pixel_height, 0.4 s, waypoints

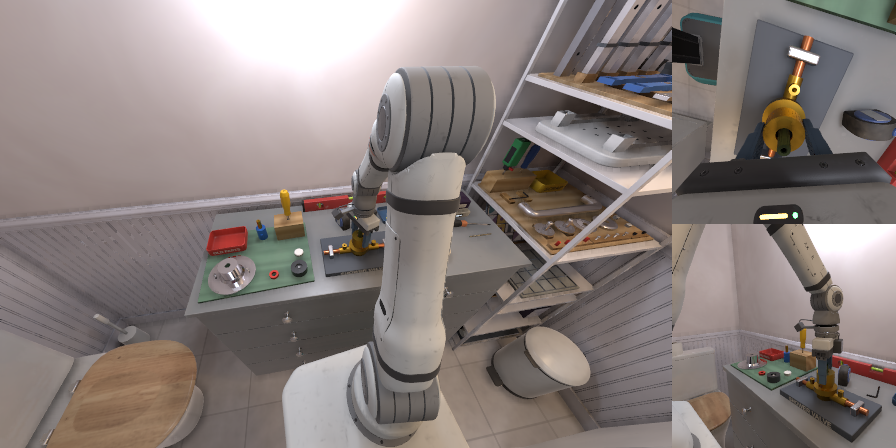R 81 576 513, 0 100 0, -51 0 86, 52. Base. Camera 664, 0 70 71, 100 0 0

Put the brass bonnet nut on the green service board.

R359237088500399500490 B501500500
